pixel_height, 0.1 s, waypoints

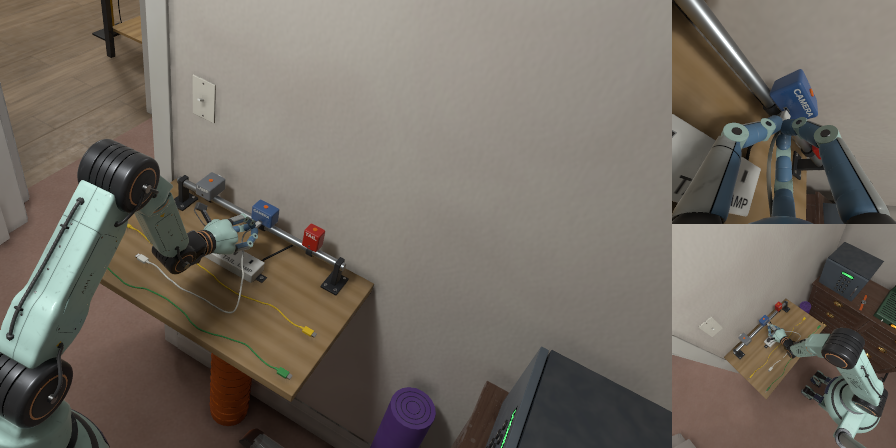R -50 1043 1089, 62 28 73, 74 -51 -43, 0, tips 0 -10 147, 3 2 144, -9 5 147. Base. Camera 1150, 11 67 73, 99 -16 0

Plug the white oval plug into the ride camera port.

R252225107500500501500t500507497i496497498m510494494 B500499500
